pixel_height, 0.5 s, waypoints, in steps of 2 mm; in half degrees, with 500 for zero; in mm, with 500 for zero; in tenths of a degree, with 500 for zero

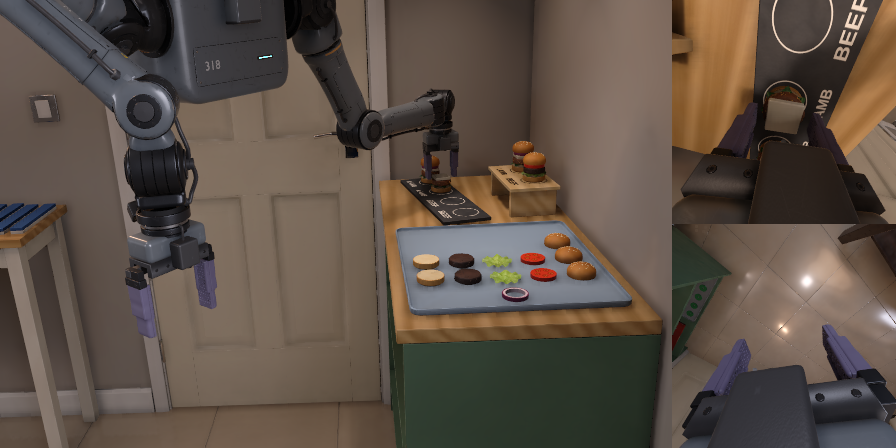R -243 415 865, 0 100 0, -64 0 -77, 94. L 278 534 1956, 1 100 0, -99 1 -17, 66. Base. Camera 1460, -2 33 95, 100 6 0

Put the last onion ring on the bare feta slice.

L445173471500499501500 B500500500
